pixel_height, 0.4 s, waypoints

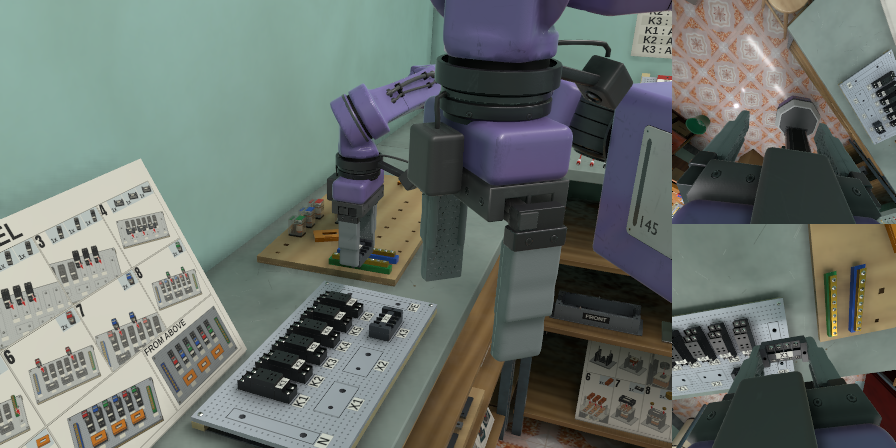R 36 456 979, 0 100 1, 38 -1 92, 59. L 92 219 398, 0 100 0, -28 0 96, 94. Camera 549, 0 39 92, 100 -1 0

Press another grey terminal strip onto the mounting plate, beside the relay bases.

R345299091499501500490 L475295330500500500500
